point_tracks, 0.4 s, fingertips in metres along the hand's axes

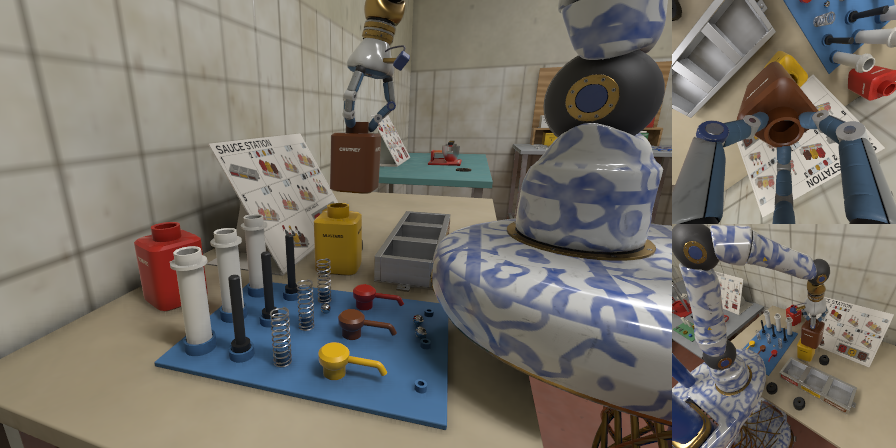R 44 -206 727, -22 93 28, -97 -21 -7, 40, tips 0 -28 146, 24 14 146, -24 14 146. Base. Camera 314, -2 -96 -29
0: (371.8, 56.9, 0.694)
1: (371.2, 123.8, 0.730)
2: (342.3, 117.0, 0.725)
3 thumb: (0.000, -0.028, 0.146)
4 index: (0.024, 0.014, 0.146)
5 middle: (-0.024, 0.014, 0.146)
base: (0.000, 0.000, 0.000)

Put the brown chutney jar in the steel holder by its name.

0: (408.4, 70.1, 0.762)
1: (403.5, 130.0, 0.797)
2: (383.8, 125.5, 0.794)
3 thumb: (0.000, -0.015, 0.141)
4 index: (0.009, 0.004, 0.139)
5 middle: (-0.008, 0.005, 0.139)
